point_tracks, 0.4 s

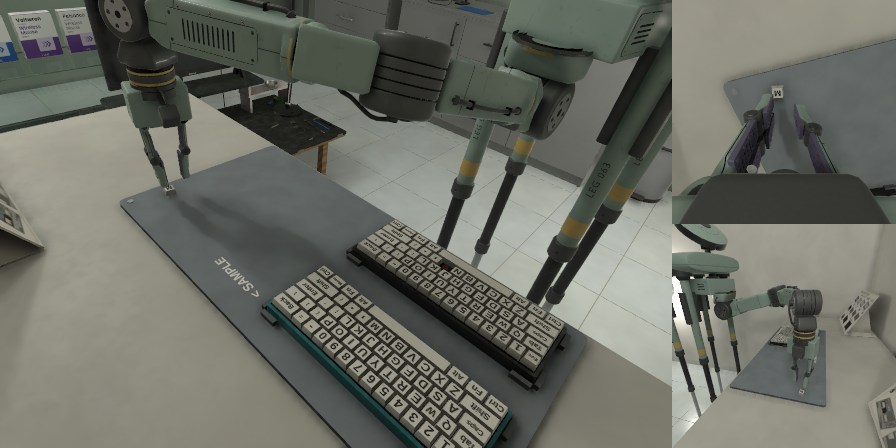R -279 -93 686, -7 78 63, 85 -29 45, 26. Camera 440, 8 -78 -62
0: (156.7, 100.4, 0.611)
1: (157.1, 171.6, 0.675)
2: (184.9, 165.5, 0.696)

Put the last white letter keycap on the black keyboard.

0: (148.7, 99.0, 0.616)
1: (149.3, 170.2, 0.679)
2: (176.9, 163.8, 0.701)
